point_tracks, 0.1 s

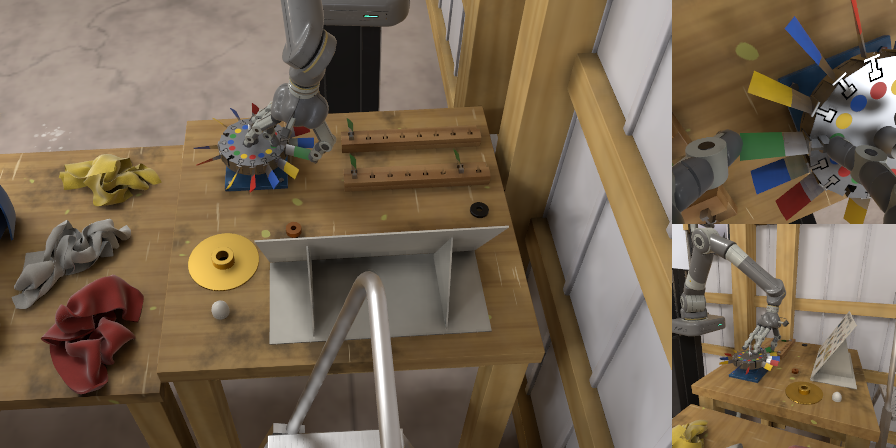R -88 -166 1583, -14 56 82, -92 -37 9, 68, tips 0 -46 176, 30 95 176, 0 45 178, -30 107 171. Base. Camera 1217, -3 -63 -77
0: (299.5, 107.0, 1.485)
1: (312.7, 152.8, 1.579)
2: (275.0, 138.1, 1.587)
3: (0.000, -0.046, 0.176)
4: (0.030, 0.095, 0.176)
5: (0.000, 0.045, 0.178)
6: (-0.030, 0.107, 0.171)
base: (0.000, 0.000, 0.000)

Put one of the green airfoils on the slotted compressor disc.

0: (299.4, 106.8, 1.485)
1: (309.7, 151.6, 1.580)
2: (277.9, 139.2, 1.587)
3: (0.000, -0.045, 0.176)
5: (0.000, 0.043, 0.178)
6: (-0.030, 0.108, 0.171)
